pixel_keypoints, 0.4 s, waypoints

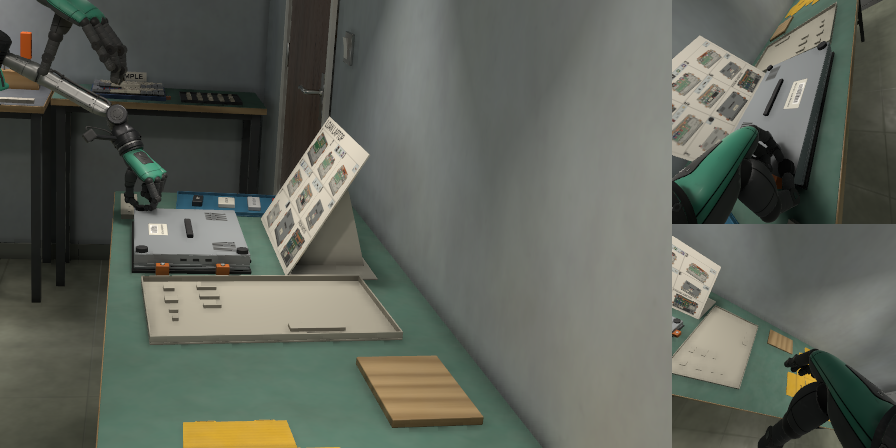R -389 -234 1488, -8 96 27, 99 10 -4, 96, tips 15 -12 123, 21 106 124, 4 106 125, -13 107 122, -28 104 102. L -446 -32 2239, -8 96 28, -82 -23 53, 10, tips 20 -29 107, 18 -64 108, 6 -45 63, -10 -42 56, -22 -41 51. Base. Camera 658, 8 -96 -27

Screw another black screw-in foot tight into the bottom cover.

R247153500210265500284275500 L307403499306478499307481498t499478488i505521486m500500500r500498499l500499499 B500500500
